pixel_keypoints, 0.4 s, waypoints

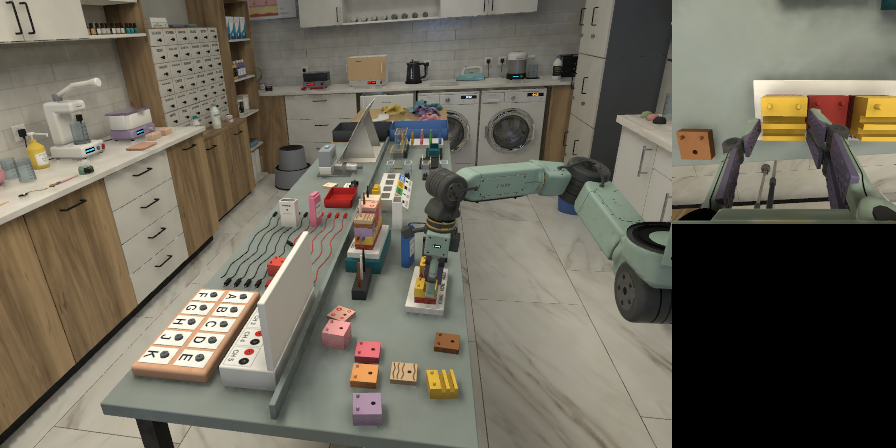R 228 142 1085, -4 91 42, 27 -39 88, 57. Base. Camera 631, -6 -92 -39

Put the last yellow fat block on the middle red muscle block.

R602489458592572460597548461 B500500500
